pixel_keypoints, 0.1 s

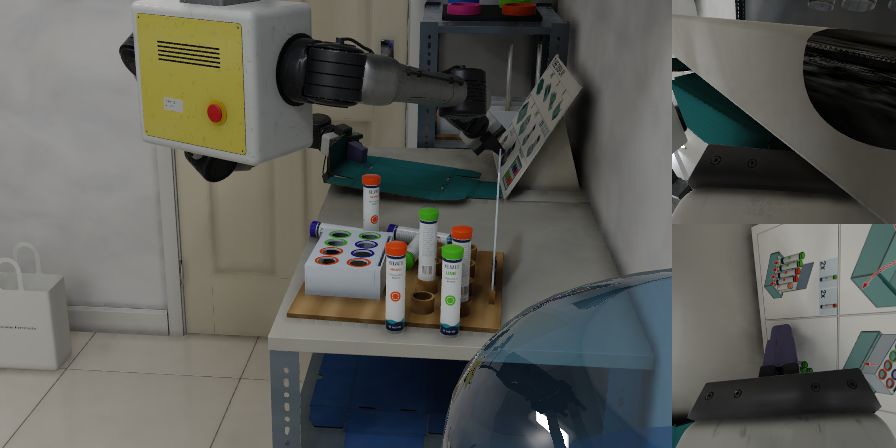R 409 -193 2367, 61 45 66, 72 -66 -21, 0. L 63 -172 2315, 64 40 -65, 76 -24 60, 0. Base. Camera 1528, 0 -94 -34

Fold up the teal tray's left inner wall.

R639348500659389500667378499 L494372498527395498521397498 B500500500
